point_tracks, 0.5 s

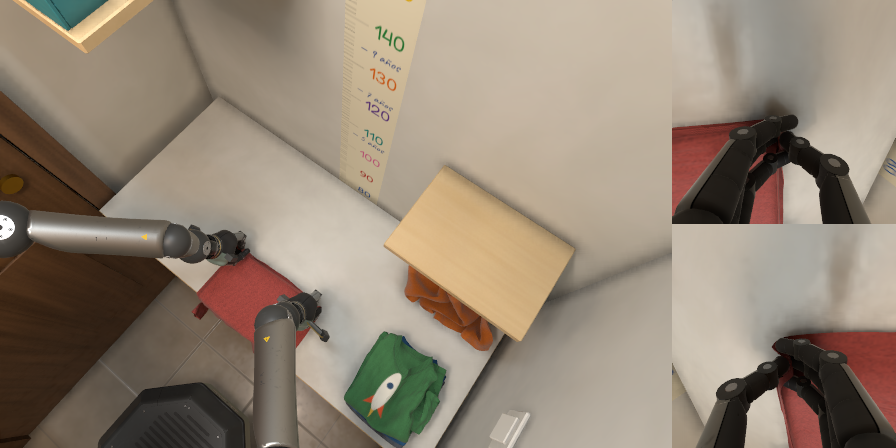R -64 216 1140, 22 5 98, -58 81 8, 0, tips 0 -3 142, 23 1 144, 0 13 148, -23 2 144. L -268 65 1194, 23 6 97, 58 -81 -9, 0, tips 0 4 144, 23 6 143, 0 -12 150, -23 5 143. Base. Camera 1176, 1 -35 -94
0: (297.1, 311.0, 1.023)
1: (312.9, 301.4, 1.139)
2: (308.6, 307.4, 1.140)
3: (0.000, -0.003, 0.142)
4: (0.023, 0.001, 0.144)
5: (0.000, 0.013, 0.148)
6: (-0.023, 0.002, 0.144)
10: (217.0, 246.1, 1.078)
11: (240.6, 243.6, 1.194)
12: (236.5, 249.4, 1.195)
13: (0.000, 0.004, 0.144)
14: (0.023, 0.006, 0.143)
15: (0.000, -0.012, 0.150)
16: (-0.023, 0.005, 0.143)
base: (0.000, 0.000, 0.000)

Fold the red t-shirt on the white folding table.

0: (297.2, 310.3, 1.023)
1: (313.3, 300.5, 1.139)
2: (308.9, 306.6, 1.141)
3: (0.000, 0.005, 0.138)
4: (0.023, 0.000, 0.144)
5: (0.000, 0.000, 0.143)
6: (-0.023, 0.000, 0.143)
10: (217.3, 245.5, 1.079)
11: (240.9, 243.0, 1.194)
12: (236.9, 248.8, 1.196)
13: (0.000, -0.009, 0.137)
14: (0.023, 0.005, 0.144)
15: (0.000, 0.006, 0.143)
16: (-0.023, 0.004, 0.144)
